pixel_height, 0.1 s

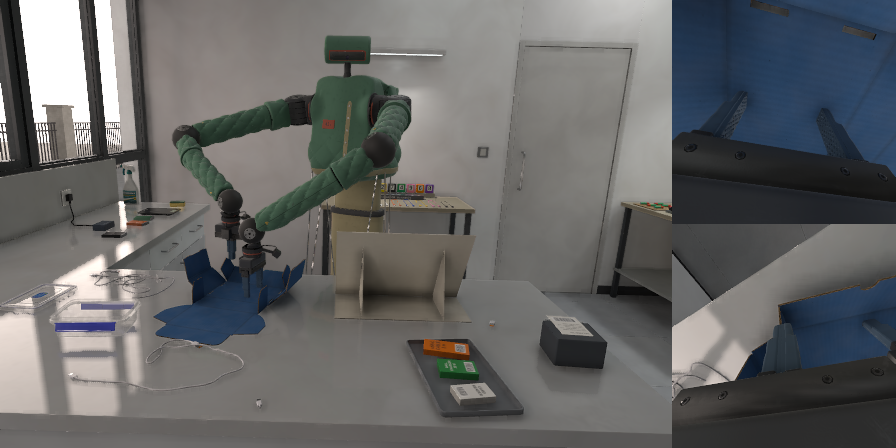R -376 501 1588, 0 100 0, 96 0 -28, 0. L -273 575 1449, 1 100 0, -28 0 -96, 85. Base. Camera 590, 1 23 97, 100 -2 0

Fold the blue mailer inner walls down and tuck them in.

R227257091499500500501 L253292000500500500501 B500500500
